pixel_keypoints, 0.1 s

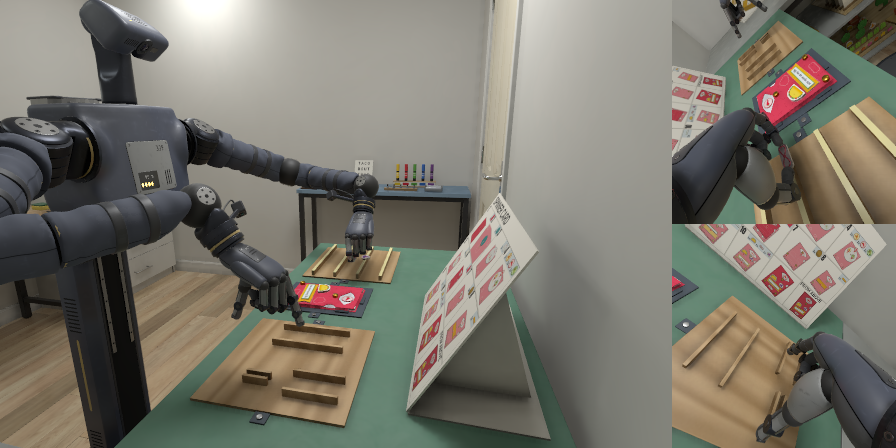R -118 160 682, 1 97 24, 97 5 -24, 72, tips 15 -12 123, 15 105 124, 6 44 74, -10 40 66, -21 39 60. L 50 103 1101, 1 97 23, 25 -23 94, 18, tips 17 -23 107, 17 -69 108, 6 -45 64, -10 -41 57, -22 -41 52. Camera 412, -2 -97 -24

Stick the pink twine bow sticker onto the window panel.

R427538500t500500500i500500500m501499500r500500500l500500500 L500496462501558458499563470t500496498i501505498m500500500r500499499l500499499
